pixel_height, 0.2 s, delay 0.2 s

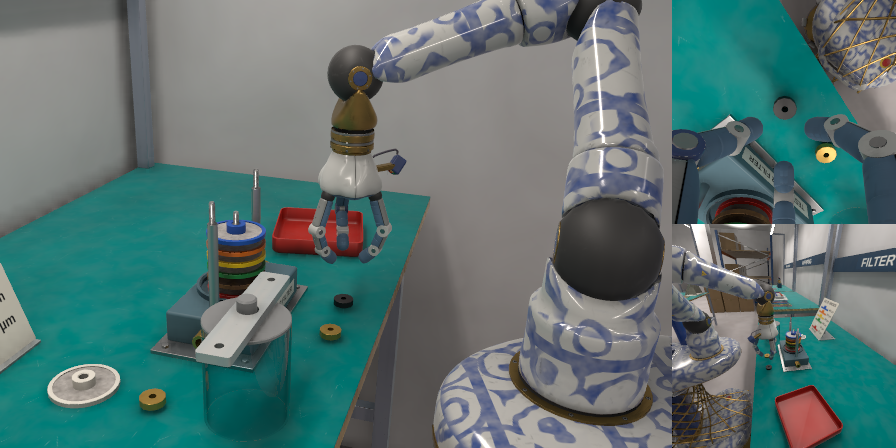R 32 383 878, 0 100 0, 15 0 -99, 40, tips 0 -28 146, 24 14 146, -24 14 146. Base. Camera 475, 2 36 93, 100 -5 0

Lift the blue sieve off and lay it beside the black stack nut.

R298189188500560500499t500501500i500500500m500500500 B500500500
